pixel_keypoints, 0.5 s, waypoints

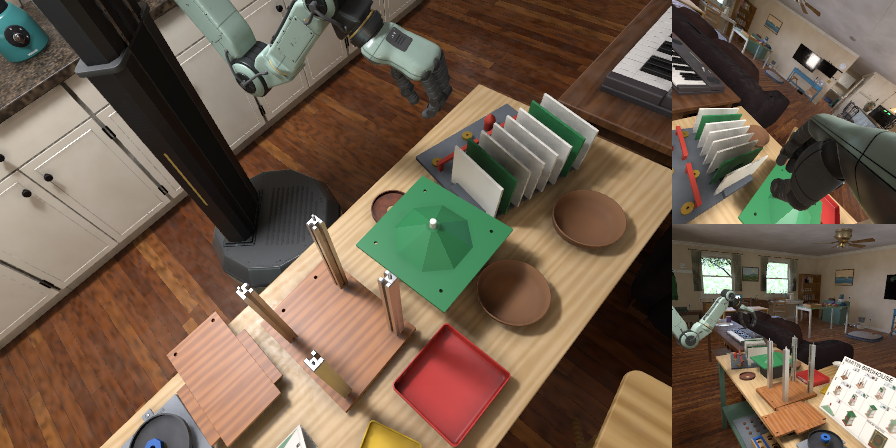R 170 -244 780, 32 52 79, 82 27 -51, 21, tips 19 36 148, 27 77 150, 5 77 150, -16 77 145. Base. Camera 915, -18 -50 -85

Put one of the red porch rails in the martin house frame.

R576233499575310501598315498t500500500i500500500m500500499r500501500 B489500513
